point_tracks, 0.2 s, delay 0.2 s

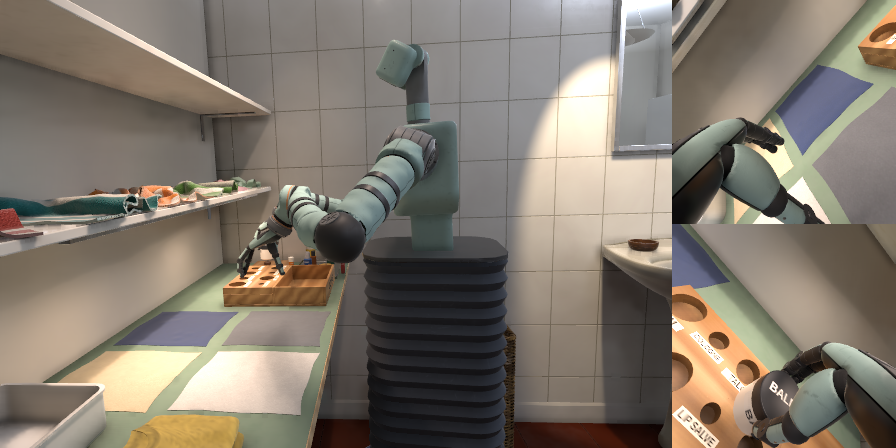R -253 83 1526, 4 99 14, -100 3 6, 47, tips 13 9 105, 18 69 106, 3 69 105. L -185 121 1046, 4 99 13, 100 -3 -10, 81, tips 13 10 103, 18 -89 104, 3 -90 105. Base. Camera 438, -4 -99 -14
0: (264.4, 213.2, 1.509)
1: (275.4, 245.3, 1.524)
2: (257.3, 245.8, 1.528)
3: (0.013, 0.009, 0.105)
4: (0.018, 0.069, 0.106)
5: (0.003, 0.069, 0.105)
10: (258.6, 223.9, 1.030)
11: (281.2, 270.7, 1.041)
12: (242.2, 271.3, 1.051)
13: (0.013, 0.010, 0.103)
14: (0.018, -0.089, 0.104)
15: (0.003, -0.090, 0.105)
base: (0.000, 0.000, 0.000)

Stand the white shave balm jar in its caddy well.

0: (250.6, 217.9, 1.434)
1: (260.2, 251.7, 1.450)
2: (245.3, 252.2, 1.451)
3: (0.012, 0.026, 0.103)
4: (0.017, 0.060, 0.105)
5: (0.003, 0.061, 0.104)
10: (258.5, 224.0, 1.029)
11: (281.2, 270.7, 1.041)
12: (242.1, 271.4, 1.050)
